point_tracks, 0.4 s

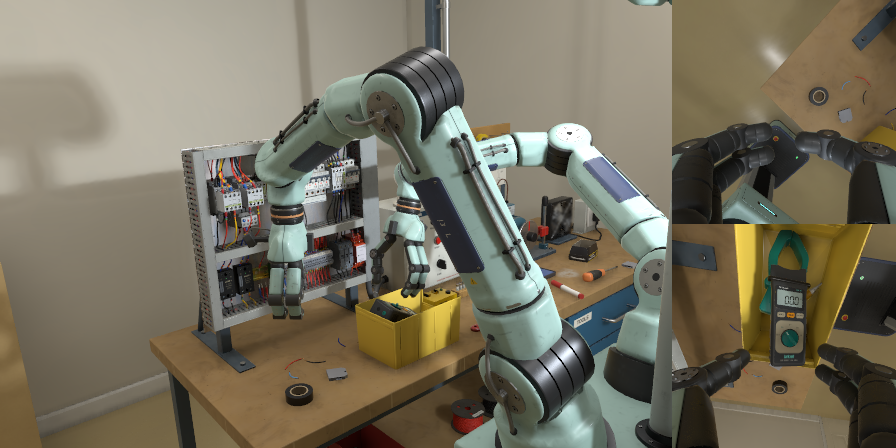R 142 145 1340, -18 98 9, 65 19 -73, 87, tips 0 -56 176, 15 53 178, -15 54 178. L -82 166 1026, 4 97 25, 10 -25 96, 24, tips 0 24 159, 15 -22 160, -15 -23 160. Camera 669, -6 -97 -25
0: (401.9, 234.3, 1.329)
1: (377.1, 276.0, 1.379)
2: (408.7, 287.7, 1.300)
3: (0.000, -0.056, 0.176)
4: (0.015, 0.053, 0.178)
5: (-0.015, 0.054, 0.178)
10: (288.4, 249.9, 0.996)
11: (294.0, 305.6, 1.048)
12: (289.8, 315.2, 1.005)
13: (0.000, 0.024, 0.159)
14: (0.015, -0.022, 0.160)
15: (-0.015, -0.023, 0.160)

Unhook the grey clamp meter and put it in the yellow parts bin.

0: (420.8, 207.6, 1.306)
1: (395.3, 251.3, 1.355)
2: (428.2, 261.2, 1.277)
3: (0.000, -0.055, 0.176)
10: (288.6, 249.7, 0.996)
11: (294.1, 305.5, 1.047)
12: (290.0, 315.1, 1.005)
13: (0.000, 0.024, 0.158)
